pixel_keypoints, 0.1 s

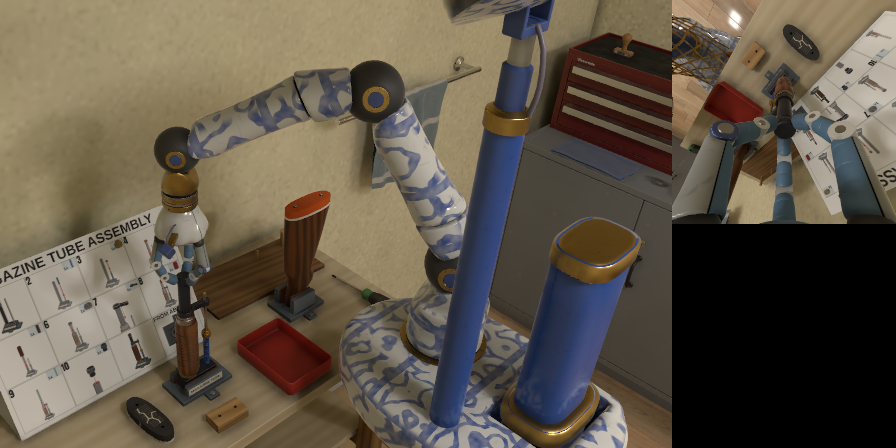R -271 92 1330, -7 84 54, -82 -36 44, 18, tips 0 -16 145, 16 9 145, -14 9 145. Base. Camera 1095, 7 -84 -54

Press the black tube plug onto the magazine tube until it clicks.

R345493501358585499339569503t500531478i463478466m537477466 B500500500
